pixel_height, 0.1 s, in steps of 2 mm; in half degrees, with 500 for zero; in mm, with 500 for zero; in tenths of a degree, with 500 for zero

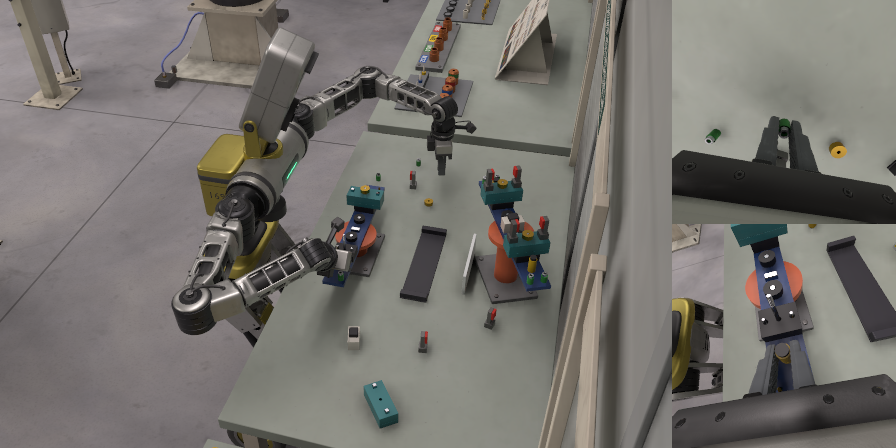R -59 1243 1336, 22 71 67, 95 0 -32, 16. L 250 1300 1781, 0 100 0, -3 0 -100, 14. Base. Camera 2206, -3 64 76, 100 5 0

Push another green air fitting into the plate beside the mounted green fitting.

R337258482499499501484 L433167471500500501486 B500500500
